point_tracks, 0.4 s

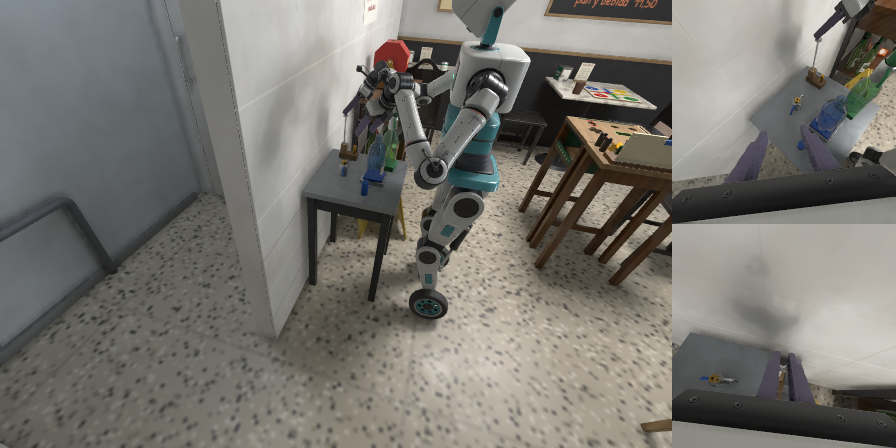R 51 -573 1535, -62 52 59, 19 -63 76, 14. L 114 -363 1175, -35 30 89, 84 -32 44, 60. Base. Camera 1496, 4 -77 -64
0: (360.8, 92.1, 1.465)
1: (344.4, 111.5, 1.523)
2: (345.5, 109.2, 1.548)
10: (379.0, 110.3, 1.068)
11: (372.3, 127.9, 1.192)
12: (356.0, 131.7, 1.157)
base: (0.000, 0.000, 0.000)

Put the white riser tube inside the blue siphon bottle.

0: (364.2, 72.0, 1.404)
1: (347.4, 93.4, 1.462)
2: (348.1, 91.5, 1.484)
10: (379.0, 110.4, 1.068)
11: (372.3, 127.9, 1.192)
12: (356.0, 131.7, 1.157)
